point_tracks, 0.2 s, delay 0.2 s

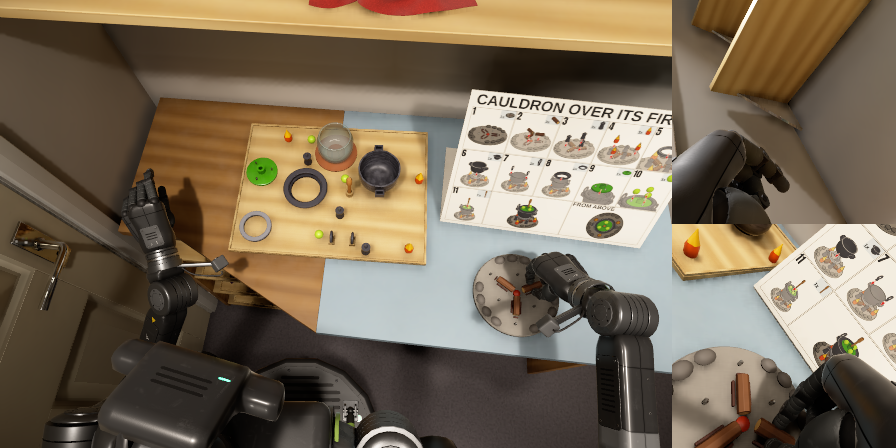R 395 123 892, 4 38 93, -29 -88 37, 2, tips 15 34 124, 16 57 126, 7 45 63, -11 43 56, -22 42 51. L -356 -81 882, -24 -78 58, 13 57 81, 22, tips 15 -21 124, 15 -72 125, 7 -43 74, -10 -40 66, -22 -39 60. Base. Camera 927, -4 -37 -93
0: (557.6, 267.4, 0.781)
1: (535.0, 289.5, 0.888)
2: (530.0, 279.3, 0.896)
3: (0.015, 0.034, 0.124)
4: (0.016, 0.057, 0.126)
5: (0.007, 0.045, 0.063)
6: (-0.011, 0.043, 0.056)
7: (-0.022, 0.042, 0.051)
10: (155.0, 229.8, 0.812)
11: (159.8, 188.9, 0.899)
12: (150.1, 175.2, 0.865)
13: (0.015, -0.021, 0.124)
14: (0.015, -0.072, 0.125)
15: (0.007, -0.043, 0.074)
16: (-0.010, -0.040, 0.066)
17: (-0.022, -0.039, 0.060)
base: (0.000, 0.000, 0.000)

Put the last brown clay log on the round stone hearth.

0: (555.6, 268.1, 0.788)
1: (533.2, 289.6, 0.895)
2: (528.7, 280.3, 0.903)
3: (0.016, 0.046, 0.121)
4: (0.017, 0.046, 0.122)
6: (-0.011, 0.044, 0.055)
7: (-0.021, 0.041, 0.051)
10: (155.0, 229.7, 0.812)
11: (159.9, 188.9, 0.899)
12: (150.1, 175.1, 0.865)
13: (0.015, -0.022, 0.124)
16: (-0.010, -0.040, 0.065)
17: (-0.021, -0.039, 0.059)
